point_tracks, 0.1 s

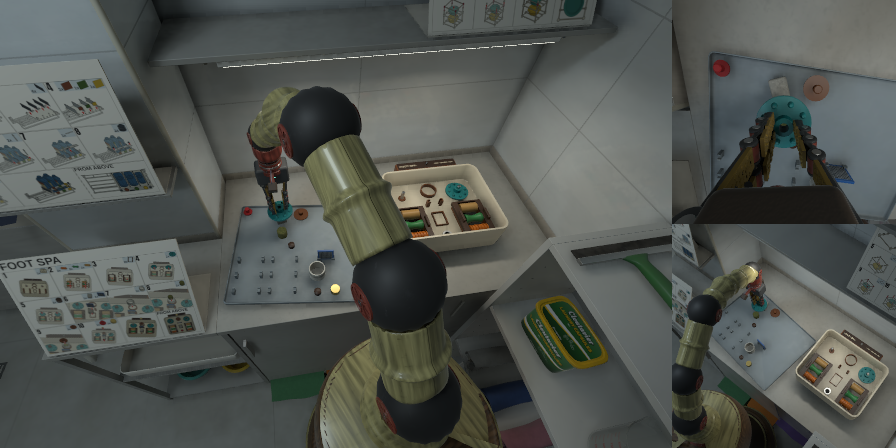R -185 -62 1022, -1 59 81, 98 -17 14, 26. Base. Camera 1738, 0 -59 -81
0: (272.5, 177.6, 0.926)
1: (270.9, 204.9, 1.019)
2: (285.1, 202.7, 1.026)
base: (0.000, 0.000, 0.000)

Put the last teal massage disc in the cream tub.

0: (291.2, 172.7, 0.930)
1: (289.4, 200.3, 1.024)
2: (300.9, 198.1, 1.030)
